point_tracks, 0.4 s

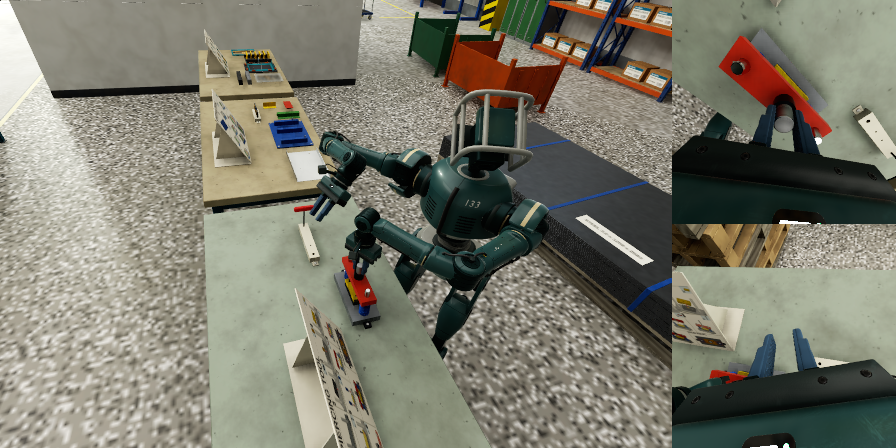R -63 -30 1152, -58 80 16, -59 -55 59, 26. L 80 146 1172, -6 76 65, -76 -46 46, 24. Base. Camera 1024, 6 -76 -65
0: (337.2, 183.9, 1.133)
1: (319.6, 217.6, 1.138)
2: (311.8, 210.1, 1.165)
10: (363.2, 241.0, 1.094)
11: (353.8, 263.6, 1.182)
12: (364.3, 270.5, 1.162)
base: (0.000, 0.000, 0.000)

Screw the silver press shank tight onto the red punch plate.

0: (337.2, 183.9, 1.133)
1: (319.7, 217.6, 1.138)
2: (311.9, 210.1, 1.165)
10: (363.5, 240.8, 1.095)
11: (359.0, 264.8, 1.180)
12: (359.2, 269.3, 1.165)
